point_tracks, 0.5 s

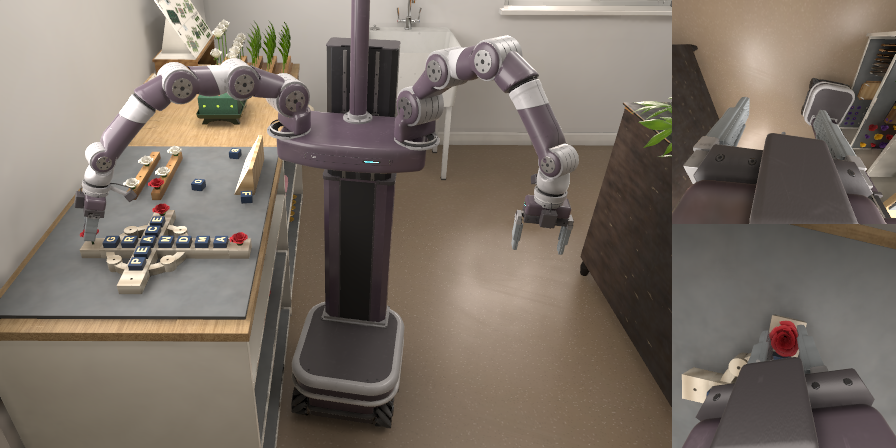R -670 22 1519, -31 86 41, -39 -51 77, 37. L 481 50 1333, 0 84 55, -98 -10 15, 94. Base. Camera 932, 0 -84 -55
0: (94.4, 192.2, 1.470)
1: (88.9, 236.6, 1.497)
2: (87.9, 225.8, 1.540)
10: (547.3, 200.9, 1.267)
11: (512.0, 241.6, 1.341)
12: (561.6, 246.6, 1.324)
base: (0.000, 0.000, 0.000)

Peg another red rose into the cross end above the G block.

0: (96.3, 197.7, 1.479)
1: (91.0, 243.6, 1.498)
2: (89.7, 229.0, 1.557)
10: (547.2, 200.8, 1.267)
11: (511.9, 241.5, 1.341)
12: (561.6, 246.6, 1.324)
